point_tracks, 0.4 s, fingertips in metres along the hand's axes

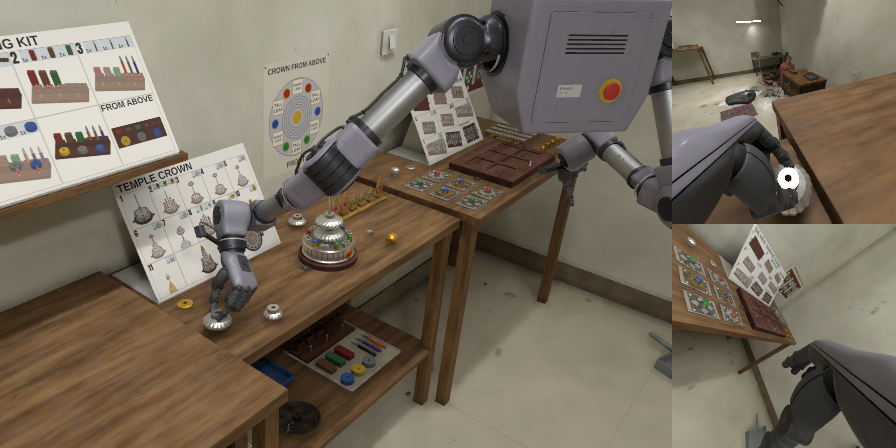R 652 -99 1813, 30 74 60, 11 -65 75, 96, tips 15 -12 123, 26 105 124, 5 106 125, -16 106 122, -40 102 103. L -258 197 1425, -43 90 10, -72 -41 56, 13, tips 11 -23 124, 21 -57 126, 5 -44 69, -11 -40 61, -27 -38 56. Base. Camera 888, 5 -89 -45
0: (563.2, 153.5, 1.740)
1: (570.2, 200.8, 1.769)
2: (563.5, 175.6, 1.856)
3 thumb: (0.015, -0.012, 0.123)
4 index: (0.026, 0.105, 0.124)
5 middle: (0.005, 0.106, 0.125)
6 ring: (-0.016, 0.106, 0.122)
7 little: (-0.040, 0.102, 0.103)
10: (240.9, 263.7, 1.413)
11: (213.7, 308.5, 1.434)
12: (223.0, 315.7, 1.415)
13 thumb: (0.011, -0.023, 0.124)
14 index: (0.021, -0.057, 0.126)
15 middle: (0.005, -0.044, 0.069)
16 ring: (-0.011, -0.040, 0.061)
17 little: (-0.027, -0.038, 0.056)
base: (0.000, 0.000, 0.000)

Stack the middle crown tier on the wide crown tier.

0: (563.0, 153.3, 1.741)
1: (570.0, 200.6, 1.770)
2: (563.4, 175.4, 1.857)
10: (255.3, 220.2, 1.455)
11: (236.4, 269.9, 1.458)
12: (244.3, 272.4, 1.452)
13 thumb: (0.018, -0.048, 0.117)
14 index: (0.019, -0.033, 0.115)
15 middle: (0.005, -0.044, 0.066)
16 ring: (-0.011, -0.040, 0.058)
17 little: (-0.027, -0.039, 0.053)
